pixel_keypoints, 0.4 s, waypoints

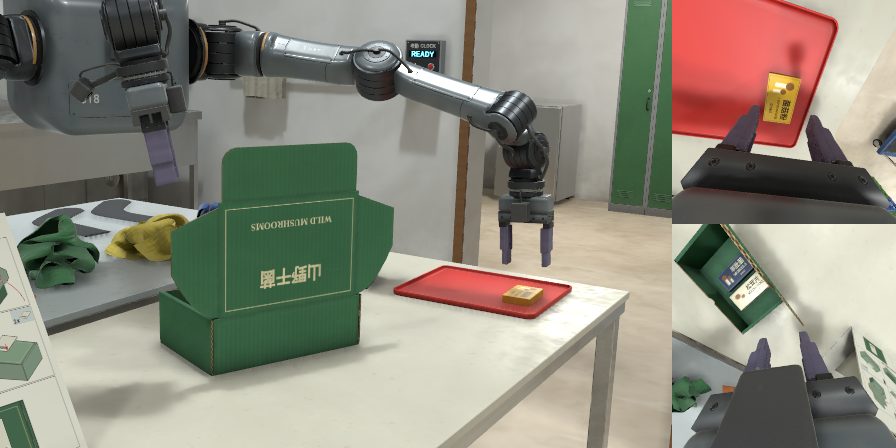R -234 -70 1191, 18 96 22, 14 19 -97, 43. L 366 66 1661, 4 99 16, 87 5 -48, 66. Base. Camera 465, 3 -98 -19

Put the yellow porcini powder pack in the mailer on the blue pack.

L684508509707602507661596510
